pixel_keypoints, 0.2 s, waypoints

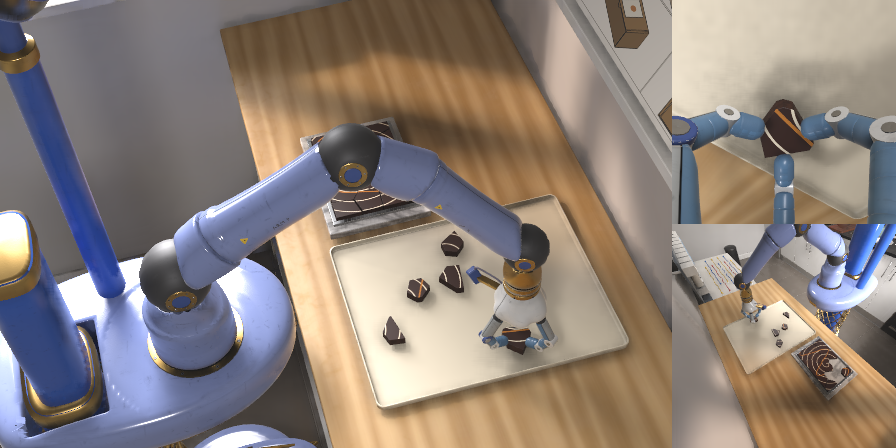R 312 196 1839, 8 64 77, 92 -35 19, 34, tips 0 -26 132, 21 12 132, -22 13 133. Base. Camera 2428, -8 -63 -77

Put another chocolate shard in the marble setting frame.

R681594493668662494687649493t500505498i494497497m506496496 B500500500
